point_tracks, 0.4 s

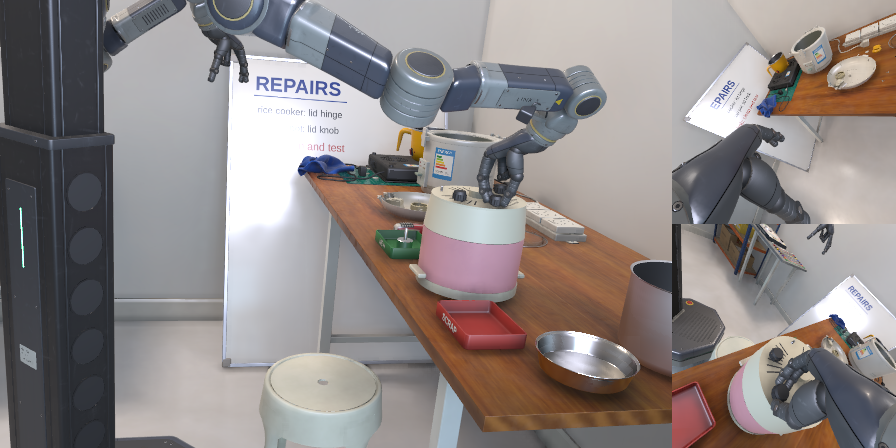R 301 -49 1169, -9 96 28, -63 -27 73, 18, tips 16 31 124, 24 64 125, 6 64 125, -10 43 56, -22 42 51. L -273 -371 1592, -9 96 28, -55 18 -81, 96, tips 15 12 123, 23 -106 124, 6 -106 125, -10 -40 66, -21 -39 60. Base. Camera 460, 9 -96 -28
0: (507.6, 132.3, 1.136)
1: (505.2, 199.0, 1.155)
2: (488.3, 194.0, 1.183)
3: (0.016, 0.031, 0.124)
4: (0.024, 0.064, 0.125)
5: (0.006, 0.064, 0.125)
6: (-0.010, 0.043, 0.056)
7: (-0.022, 0.042, 0.051)
10: (229.3, 27.3, 1.559)
11: (210.9, 76.5, 1.545)
12: (242.6, 76.8, 1.640)
13: (0.015, 0.012, 0.123)
14: (0.023, -0.106, 0.124)
15: (0.006, -0.106, 0.125)
16: (-0.010, -0.040, 0.066)
17: (-0.021, -0.039, 0.060)
base: (0.000, 0.000, 0.000)

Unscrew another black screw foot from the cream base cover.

0: (507.4, 131.7, 1.135)
1: (504.3, 199.0, 1.150)
2: (488.5, 192.9, 1.188)
3: (0.016, 0.027, 0.124)
4: (0.024, 0.068, 0.126)
5: (0.006, 0.068, 0.125)
6: (-0.010, 0.043, 0.055)
10: (229.3, 27.3, 1.560)
11: (211.0, 76.5, 1.546)
12: (242.6, 76.8, 1.640)
16: (-0.010, -0.041, 0.066)
